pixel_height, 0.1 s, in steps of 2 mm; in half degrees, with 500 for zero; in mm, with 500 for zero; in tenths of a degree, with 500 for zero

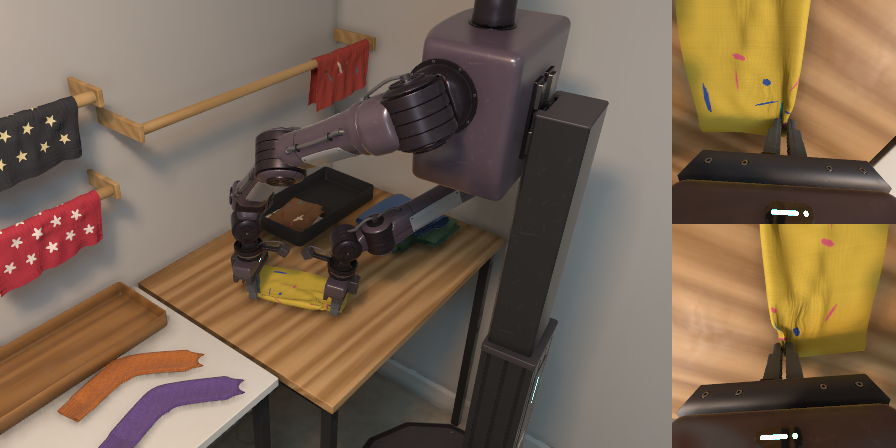R 25 1008 1175, -9 99 8, 27 -5 96, 5. L -177 1008 1233, 5 100 4, -28 5 -96, 8. Base. Camera 1822, 1 54 84, 100 -3 0

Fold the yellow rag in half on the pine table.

R335308407500500500502 L253292407500500500496 B500500500
